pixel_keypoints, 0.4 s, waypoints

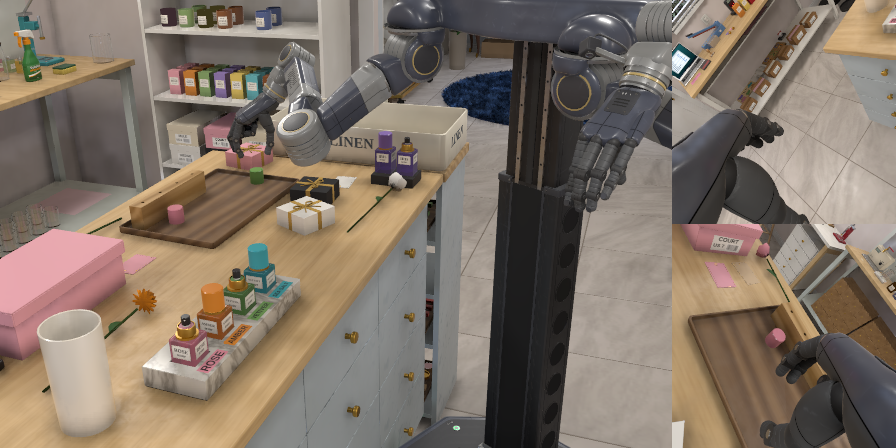R -198 -177 1812, 2 92 40, -98 9 -16, 49, tips 15 15 124, 24 79 126, 6 79 126, -10 40 66, -21 39 59. L 362 -50 1041, 3 91 41, 75 -29 59, 96, tips 15 12 123, 21 -106 124, 4 -106 125, -13 -107 122, -28 -104 102. Base. Camera 737, -3 -91 -40

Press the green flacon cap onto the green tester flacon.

R415300579430368574405368580t500500500i500501500m500500500r500500500l499500500 L769318500 B500500500
